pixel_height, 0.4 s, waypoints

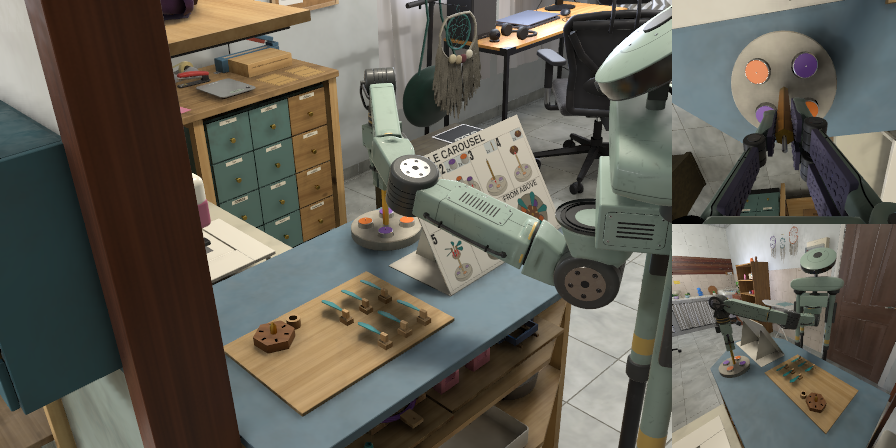R 64 733 1618, 0 100 0, -84 0 -54, 13. Base. Camera 883, -3 46 89, 100 7 0

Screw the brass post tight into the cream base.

R383179150500529499510 B500500500
